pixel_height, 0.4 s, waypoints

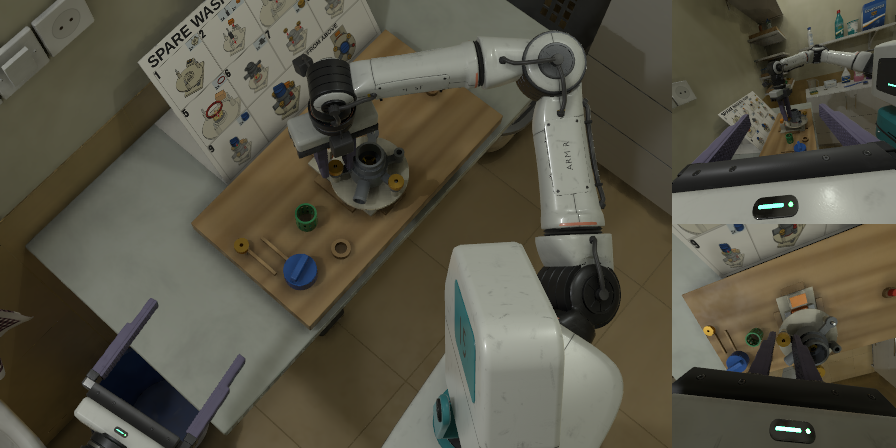R -32 1353 621, 0 100 0, 93 0 37, 31. L -216 1165 287, 52 7 85, 84 9 -53, 128. Camera 1493, -2 93 36, 100 2 0

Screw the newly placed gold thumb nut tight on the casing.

R335164140500399501500 L192336328500500500500
